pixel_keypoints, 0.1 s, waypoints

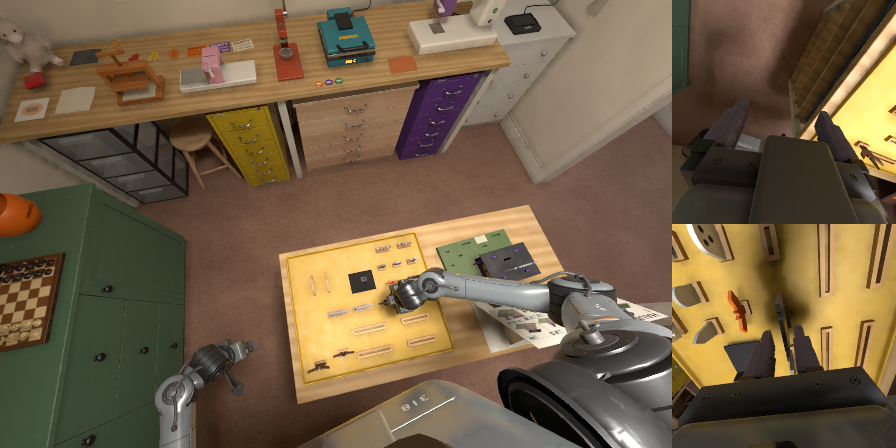R 216 279 909, 0 36 93, 20 91 -35, 28. L -308 415 797, 0 36 93, 89 -42 16, 93. Base. Head -23 69. Camera 1051, 0 -36 -93

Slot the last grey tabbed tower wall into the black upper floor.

R563609534554603530557623531 L388699499421678499387703499 B500500500 E502500
